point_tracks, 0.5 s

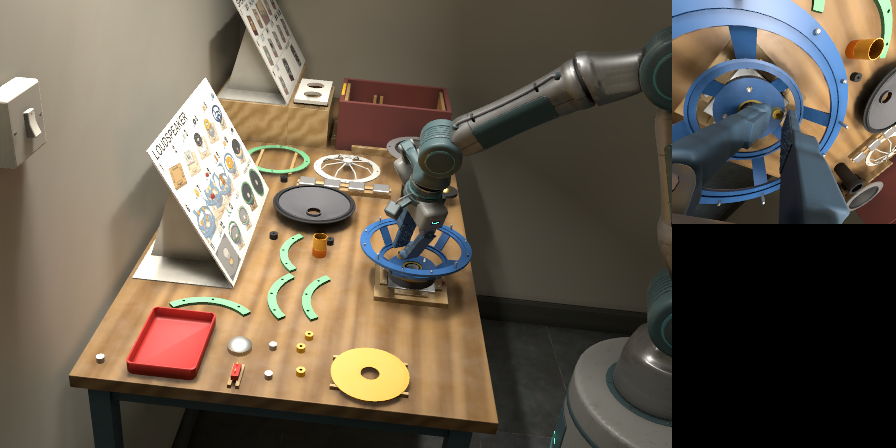R 130 38 1367, -19 67 72, -36 -73 58, 18. Base. Camera 762, 8 -87 -49
0: (419.0, 199.8, 1.281)
1: (406.1, 249.8, 1.356)
2: (397.9, 235.3, 1.378)
base: (0.000, 0.000, 0.000)

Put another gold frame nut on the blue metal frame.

0: (420.2, 192.8, 1.273)
1: (407.1, 243.6, 1.348)
2: (398.9, 229.1, 1.370)
